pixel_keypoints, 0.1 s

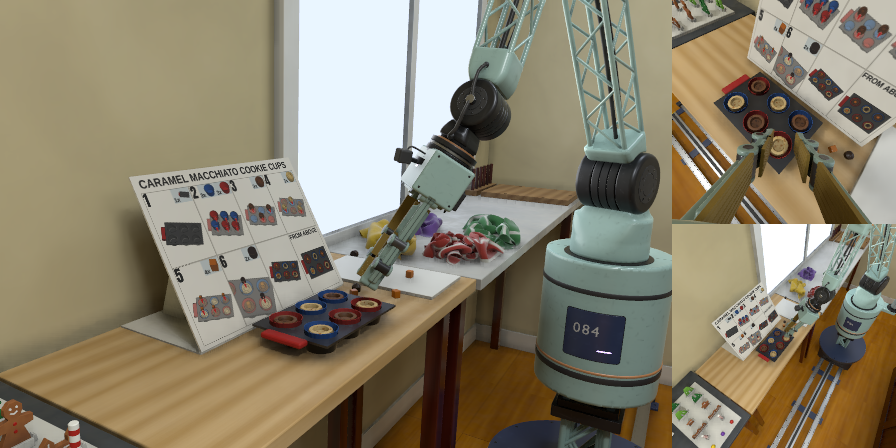R 66 85 1043, -54 83 14, -6 -21 98, 38. Base. Camera 397, 2 -98 -21

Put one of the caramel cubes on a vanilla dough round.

R574470522542558528539549518 B500500500
